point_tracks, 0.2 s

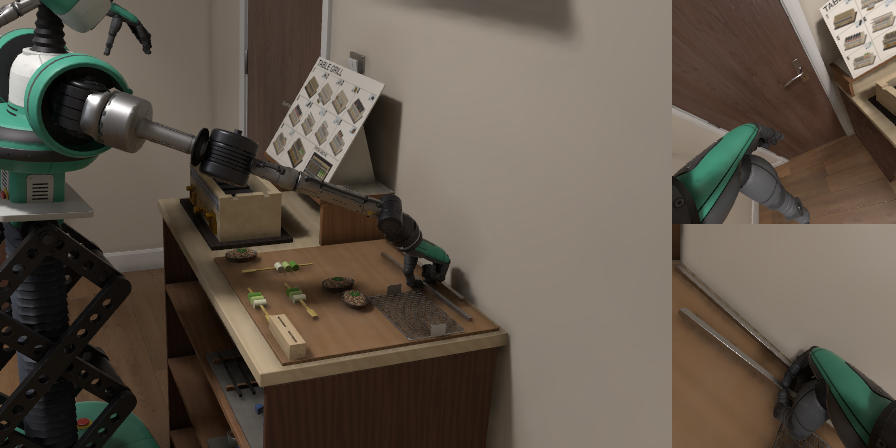R 187 137 1688, -1 93 38, 86 -19 47, 0, tips 18 37 105, 19 54 108, 7 44 65, -9 41 57, -21 40 52. L -587 -489 2237, -5 94 34, -84 15 -51, 96, tips 15 12 123, 21 -106 124, 4 -106 125, -13 -107 122, -28 -104 102. Base. Camera 1525, 5 -94 -34
0: (425.5, 235.5, 1.643)
1: (418.9, 288.4, 1.684)
2: (426.6, 286.3, 1.693)
3: (0.018, 0.037, 0.105)
4: (0.019, 0.054, 0.108)
5: (0.007, 0.044, 0.065)
6: (-0.009, 0.041, 0.057)
7: (-0.021, 0.040, 0.052)
10: (124.8, 5.7, 2.195)
11: (106.3, 50.4, 2.207)
12: (146.6, 49.0, 2.266)
13: (0.015, 0.012, 0.123)
14: (0.021, -0.106, 0.124)
15: (0.004, -0.106, 0.125)
16: (-0.013, -0.107, 0.122)
17: (-0.028, -0.104, 0.102)
base: (0.000, 0.000, 0.000)

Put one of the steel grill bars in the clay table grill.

0: (421.2, 224.6, 1.637)
1: (414.7, 277.9, 1.678)
2: (422.3, 275.8, 1.687)
3: (0.020, 0.055, 0.094)
4: (0.023, 0.037, 0.095)
5: (0.007, 0.044, 0.064)
6: (-0.010, 0.041, 0.057)
10: (124.6, 5.6, 2.195)
11: (106.1, 50.3, 2.207)
12: (146.4, 48.9, 2.266)
